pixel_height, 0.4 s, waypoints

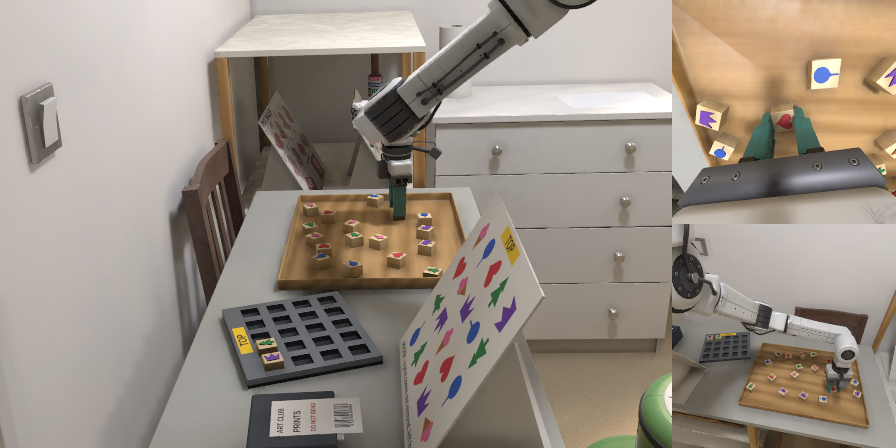R 123 630 1739, 0 100 0, 15 0 -99, 30. Base. Camera 660, -1 36 93, 100 3 0

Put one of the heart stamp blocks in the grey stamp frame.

R397203041500500500470 B500500500
